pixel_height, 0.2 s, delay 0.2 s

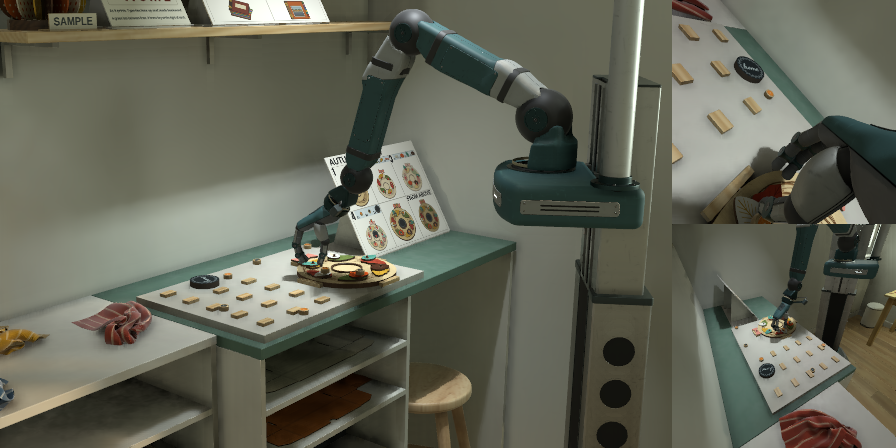R -57 601 2114, 0 100 0, -87 0 49, 31, tips 15 24 124, 24 69 125, 6 70 125. Base. Camera 676, 0 24 97, 100 0 0

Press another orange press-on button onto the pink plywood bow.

R270255077500493500501t500500500i500501501m500500500 B500500500
